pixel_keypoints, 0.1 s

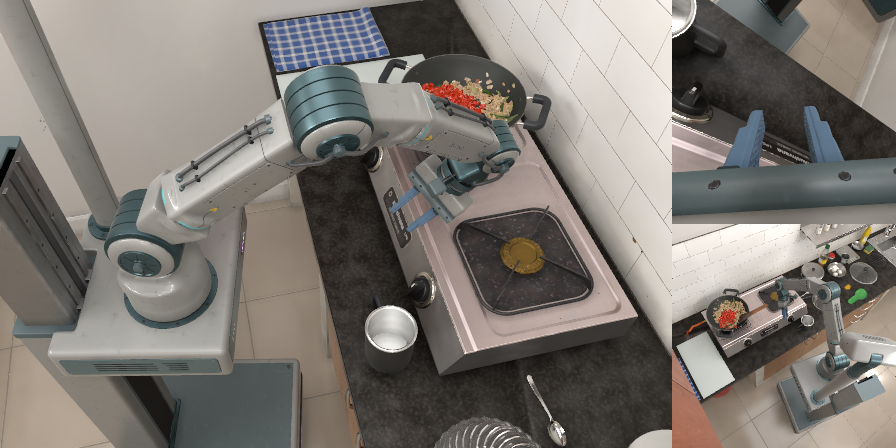R 131 -15 1150, -56 50 66, -64 -77 4, 36. Base. Camera 1100, -1 -61 -79

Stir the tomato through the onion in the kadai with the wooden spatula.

R622442488583494501569454498 B500500500
